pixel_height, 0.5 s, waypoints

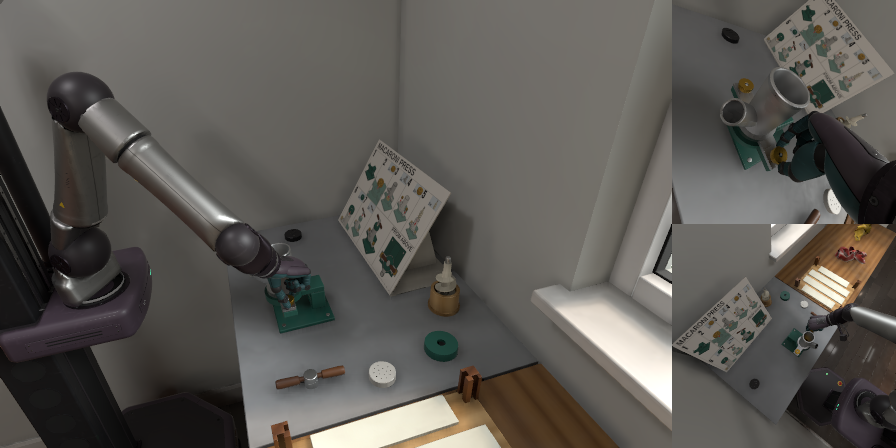R -136 599 719, 0 100 0, 61 0 79, 7, tips 4 31 125, 21 62 126, 7 44 70, -10 40 63, -22 40 56. Base. Camera 700, -3 50 87, 100 5 0

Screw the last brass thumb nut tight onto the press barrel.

R288297102500500500509t509493500i495507499m500500500r500500499l500500500 B500500500
